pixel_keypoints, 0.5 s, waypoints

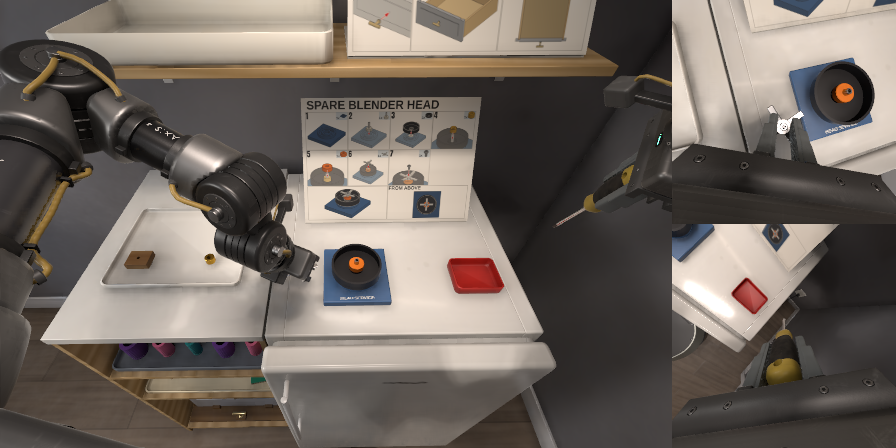R 377 -45 427, 11 33 94, 48 -84 24, 33. L -70 82 622, 22 29 93, 90 32 -30, 18. Base. Head 12 46. Camera 591, 0 -69 -72

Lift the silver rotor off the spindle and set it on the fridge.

R855374502772459511776442493 L441574581465589572458584563 B500500500 E499500
